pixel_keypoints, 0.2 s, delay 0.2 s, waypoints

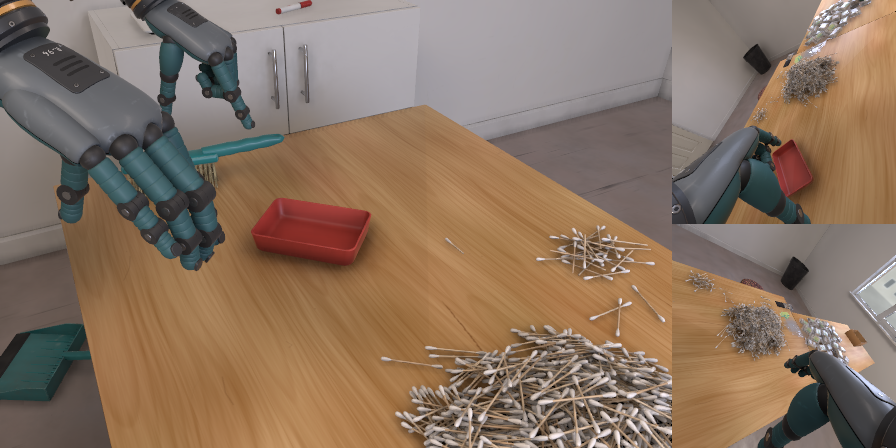R -146 -2 436, 1 83 55, 95 16 -26, 96, tips 15 -12 123, 21 106 124, 4 106 125, -13 107 122, -28 104 102. L -164 -138 751, 1 83 55, -95 -17 26, 72, tips 15 12 123, 15 -106 124, 6 -44 75, -10 -40 67, -21 -39 60. Camera 524, -1 -83 -55

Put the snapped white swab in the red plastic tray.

R274309538244515531377554533 L360223520343357517404369519t500500500i500500500m500501500r500500500l500500501
